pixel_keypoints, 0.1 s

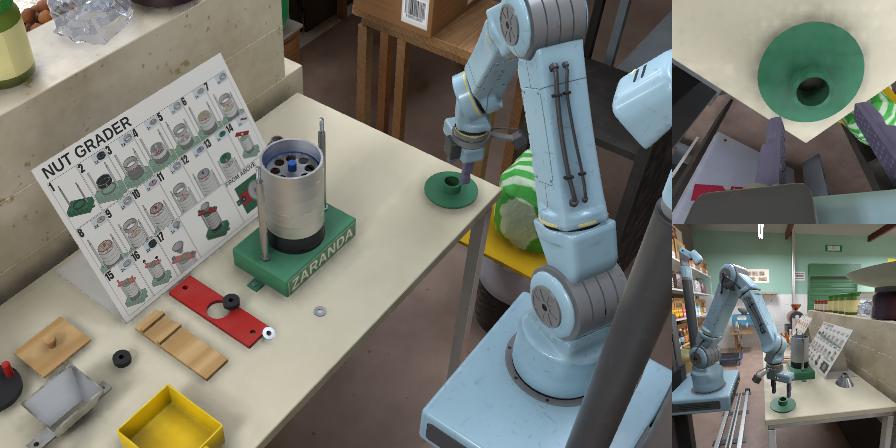R 245 -92 1555, -1 72 70, -27 -67 69, 56. Base. Camera 1091, 0 -71 -70

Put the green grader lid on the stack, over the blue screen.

R633354502633448502618410502 B500500500
